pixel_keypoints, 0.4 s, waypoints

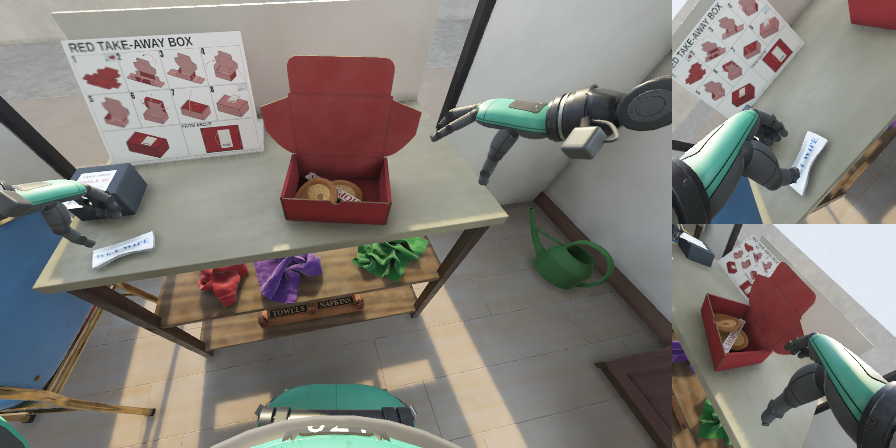R 227 -123 455, -20 40 89, -63 -75 20, 96, tips 15 -12 123, 21 105 124, 4 106 125, -13 107 122, -28 105 102. L -457 6 484, 0 62 78, -13 78 -61, 52, tips 15 -14 124, 21 -81 125, 4 -81 125, -13 -81 122, -27 -82 109. Base. Head 0 45. Camera 1287, 0 -62 -79

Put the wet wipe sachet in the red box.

R678316500t500500500i500500500m500499500r500499500l500500500 L214441521247529522288490511t500502500i500498500m500498500r500498500l500497500 B500500500
